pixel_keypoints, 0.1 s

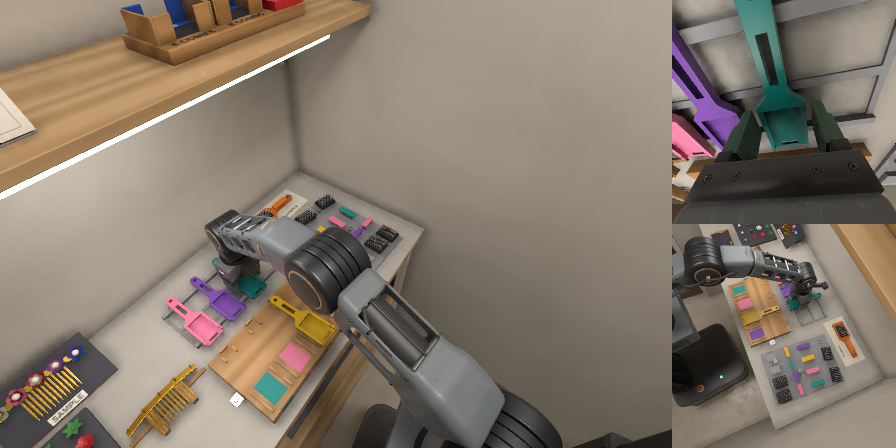R -239 141 863, -1 68 74, 57 -60 56, 63. Base. Camera 759, 1 -68 -73

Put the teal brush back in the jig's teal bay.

R398537500402588513413570487
